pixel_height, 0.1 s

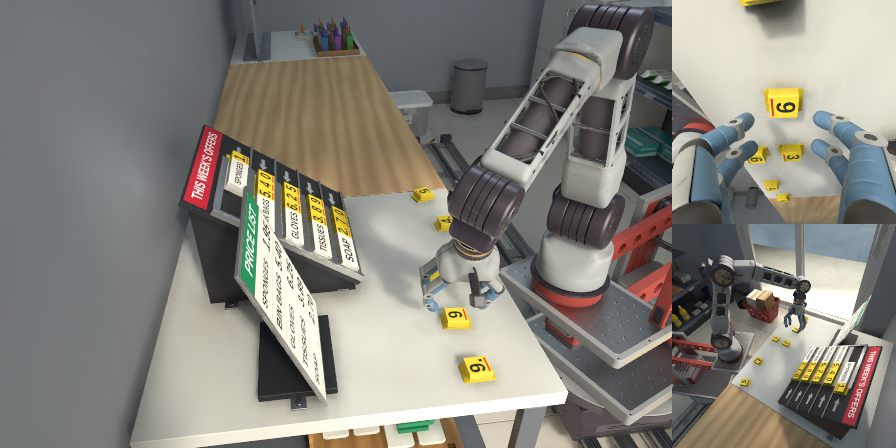R 183 581 654, 0 94 34, -100 0 -1, 65, tips 18 -40 147, 18 41 147, -18 40 147, -18 -40 146. Base. Camera 629, -2 55 84, 100 4 0

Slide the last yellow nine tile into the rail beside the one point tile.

R455293049500500500501t500499500i500500500m500500500r500500500 B500500500
